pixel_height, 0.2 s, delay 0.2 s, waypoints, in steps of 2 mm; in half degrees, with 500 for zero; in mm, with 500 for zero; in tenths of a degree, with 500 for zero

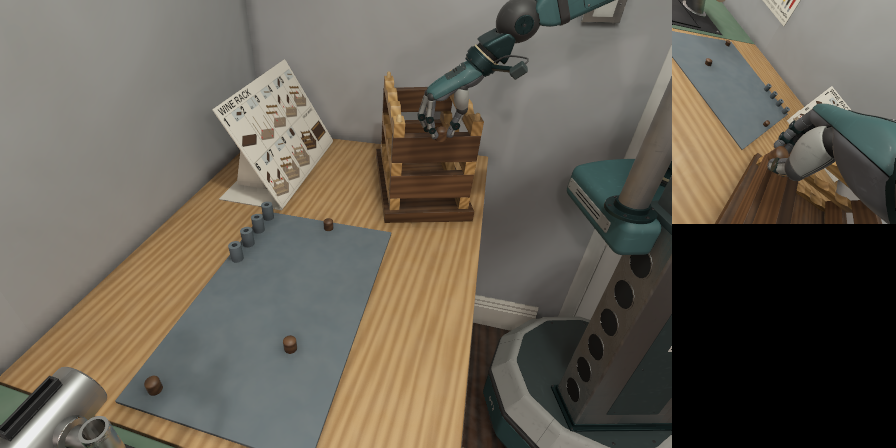R 206 381 821, -1 100 0, -100 -1 6, 16, tips 15 30 125, 21 60 126, 4 61 125. Base. Camera 1403, -2 60 80, 100 3 0

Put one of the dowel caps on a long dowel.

R440111521500510499485t502515496i500490497m500496499 B500500500
